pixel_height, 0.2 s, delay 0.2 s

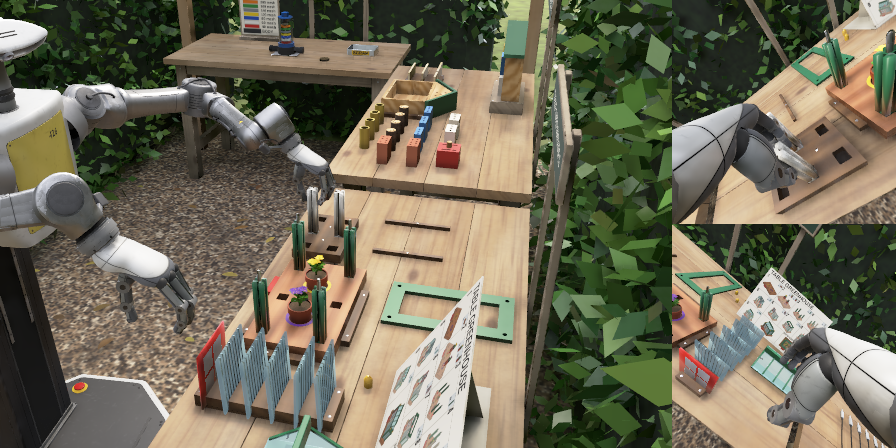R -289 624 839, 0 100 0, 99 0 -15, 68, tips 12 9 134, 25 93 136, 6 93 136, -11 93 132. L -71 794 1589, 0 100 0, -96 0 27, 31, tips 15 -27 134, 25 -74 136, 6 -75 135, -11 -76 132. Base. Camera 926, 0 48 88, 100 1 0

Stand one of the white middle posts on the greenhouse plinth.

R157314301500500500501t500500500i500500500m500500500r500499500 L312200123500500500486t501494500i500511500m500508500r500509500 B500500500
